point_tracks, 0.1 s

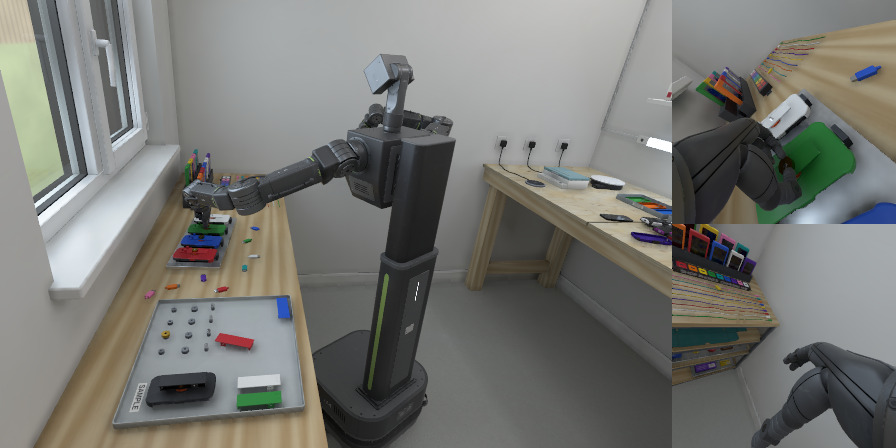R 90 -355 1858, -8 90 42, -66 -36 66, 81, tips 13 -11 103, 20 90 104, 5 89 105, -8 34 55, -18 33 50. L -501 8 1526, -9 90 42, 14 43 -89, 8, tips 16 -25 91, 15 -52 92, 6 -38 60, -8 -34 55, -18 -33 49. Base. Camera 1525, 8 -91 -42
0: (356.6, 121.9, 1.808)
1: (361.6, 150.2, 1.825)
2: (346.9, 145.2, 1.891)
3: (0.013, -0.011, 0.103)
4: (0.020, 0.090, 0.104)
5: (0.005, 0.089, 0.105)
6: (-0.008, 0.034, 0.055)
7: (-0.018, 0.033, 0.050)
10: (204.1, 196.1, 1.476)
11: (205.2, 226.5, 1.513)
12: (206.3, 223.4, 1.538)
13: (0.016, -0.025, 0.091)
14: (0.015, -0.052, 0.092)
15: (0.006, -0.038, 0.060)
16: (-0.008, -0.034, 0.055)
17: (-0.018, -0.033, 0.049)
base: (0.000, 0.000, 0.000)

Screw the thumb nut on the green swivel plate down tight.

0: (356.6, 121.9, 1.808)
1: (361.5, 150.2, 1.825)
2: (346.9, 145.2, 1.891)
10: (204.1, 196.2, 1.476)
11: (205.4, 226.2, 1.517)
12: (206.1, 224.0, 1.535)
13: (0.013, -0.029, 0.088)
14: (0.018, -0.046, 0.090)
